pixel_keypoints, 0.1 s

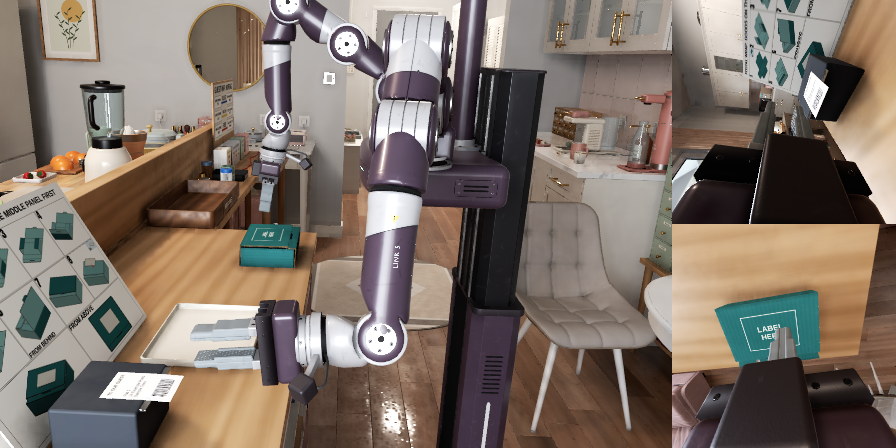R -183 -45 1461, -18 94 27, -3 -28 96, 0. L -166 154 717, -100 6 3, 7 96 27, 26. Base. Camera 498, 4 -96 -28

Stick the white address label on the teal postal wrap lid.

R436405500 L461677503 B500500500
